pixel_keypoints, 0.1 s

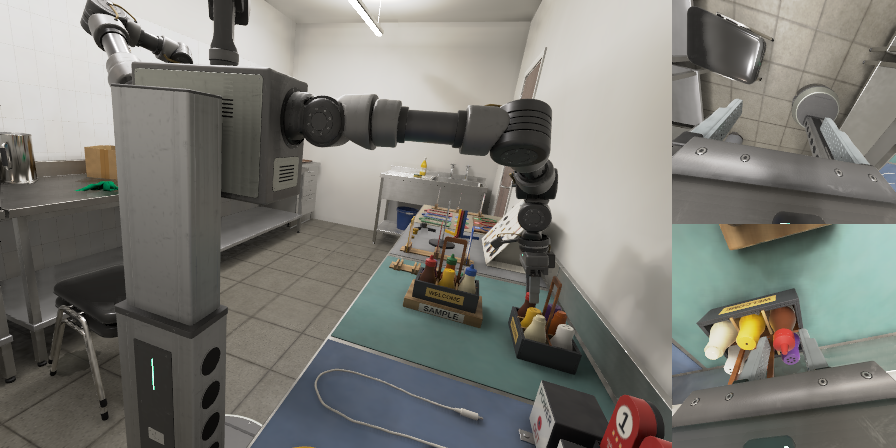R 508 182 860, 9 98 19, 36 -21 91, 41. L -597 -342 1287, -10 96 27, 94 18 -30, 110. Base. Camera 462, 10 -96 -27

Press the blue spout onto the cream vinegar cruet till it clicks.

R695537500696610500692596500 L346319500 B500500500
